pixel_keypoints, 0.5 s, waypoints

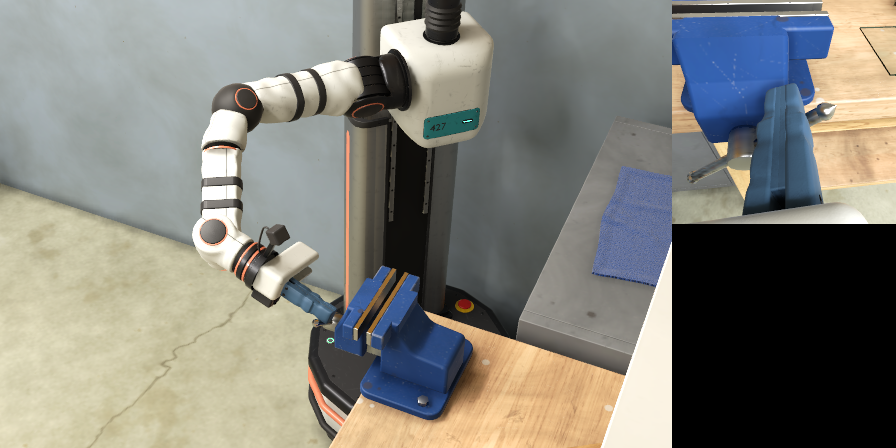R -15 132 1530, 82 52 -24, -43 29 -85, 0. Camera 2049, 0 -77 -64

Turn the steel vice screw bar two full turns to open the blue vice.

R423597505484665503476673501
